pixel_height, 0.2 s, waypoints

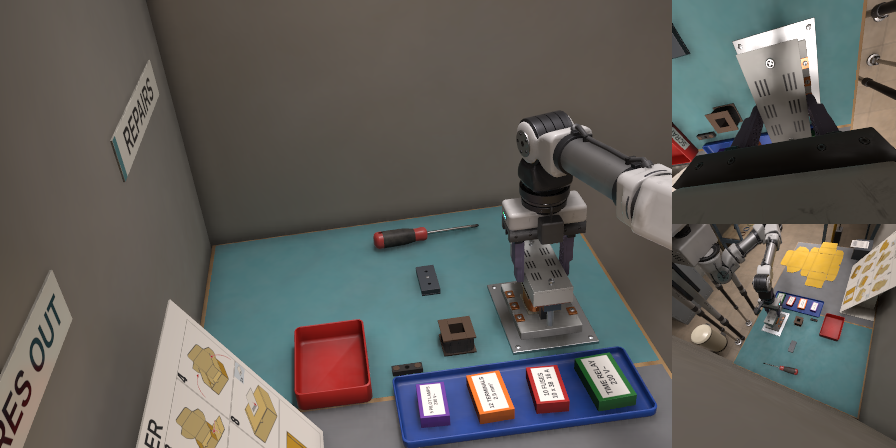R 227 692 909, -1 100 0, 100 1 6, 58. Base. Camera 785, -7 53 84, 99 13 0

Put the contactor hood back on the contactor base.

R540269092500499500516 B500500500
